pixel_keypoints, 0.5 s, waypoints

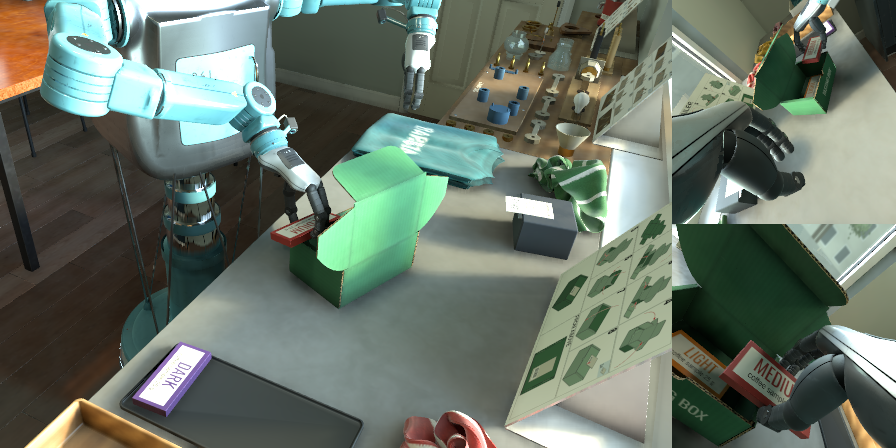R -52 0 1014, 7 91 42, 68 26 -69, 51, tips 15 14 125, 21 79 125, 4 80 125. L 157 -270 1265, -8 83 56, -1 -56 83, 26, tips 15 -26 124, 21 -67 125, 4 -68 125. Base. Camera 688, 8 -83 -55

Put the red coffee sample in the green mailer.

R512410550502494546524508560t501508499i500494499m500498500 L580231500569307502572321498t500500500i500500500m500499500 B500500500
